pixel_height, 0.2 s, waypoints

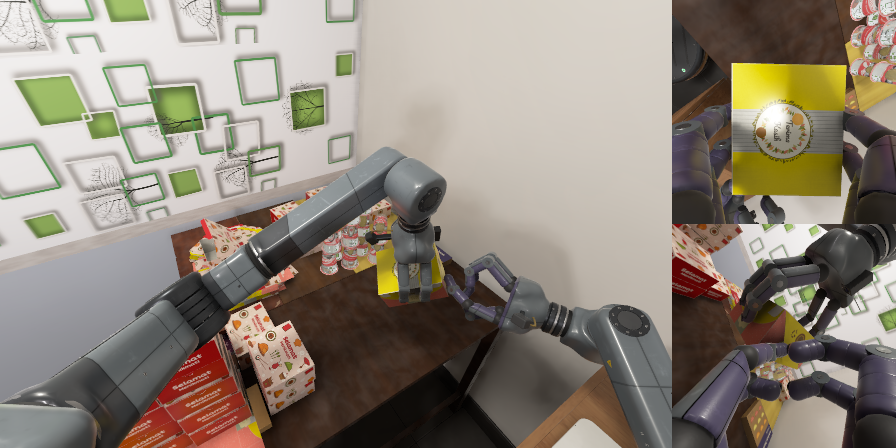R 256 498 463, -81 6 58, 20 -91 37, 0, tips 0 -2 177, 22 14 130, -22 13 130, -22 -13 130. L 173 514 498, 14 97 20, 4 -21 98, 113, tips 22 70 177, 22 -62 177, -22 -62 177, -22 69 176. Camera 821, 0 60 80, 100 0 0

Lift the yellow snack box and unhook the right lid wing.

R450276325501501500500t500502499i500501501m500500500r500500500 L411274306500503501485t500485502i500523499m500522499r500468501
